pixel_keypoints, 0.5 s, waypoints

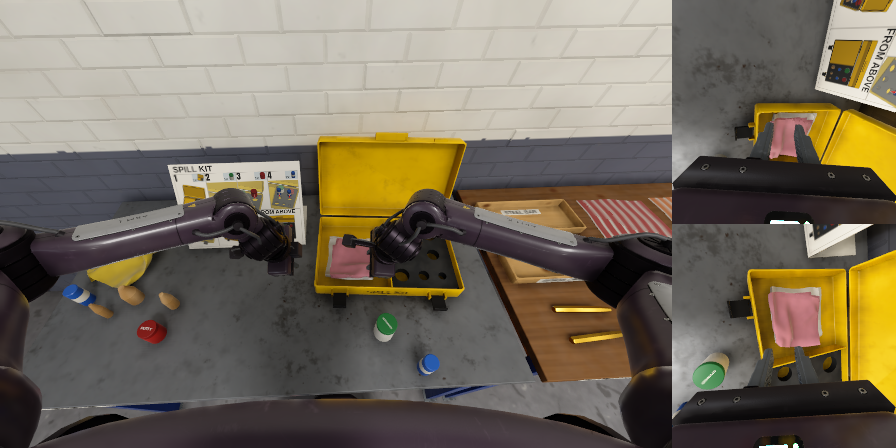R 94 95 689, -13 30 94, 6 -95 31, 29. L -112 91 691, 15 30 94, -4 -95 31, 29. Base. Head 0 52. Camera 798, 0 -62 -79

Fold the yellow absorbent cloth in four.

R547538500534566500534538500 L441535500 B493624509
